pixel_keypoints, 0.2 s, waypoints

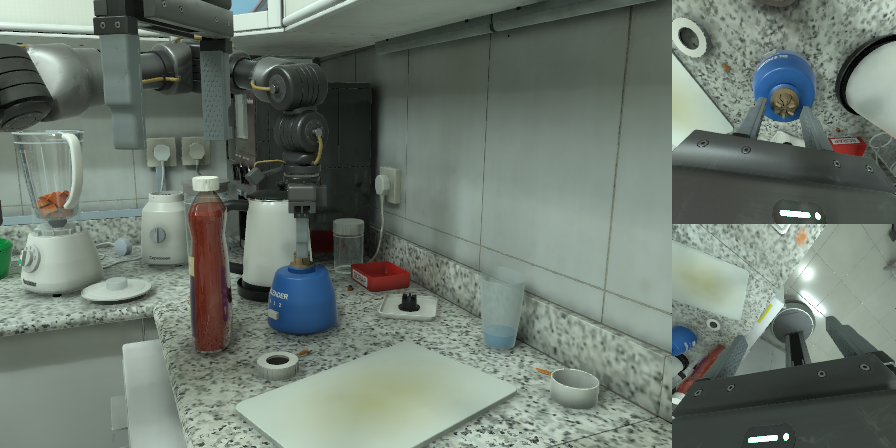R -122 -73 439, 0 98 20, -29 19 -94, 110. L -62 42 1038, 0 98 20, -7 -20 98, 48. Base. Camera 397, 0 -98 -20

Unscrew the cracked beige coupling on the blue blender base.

R333124499 L465446503465536502465550503 B500500499
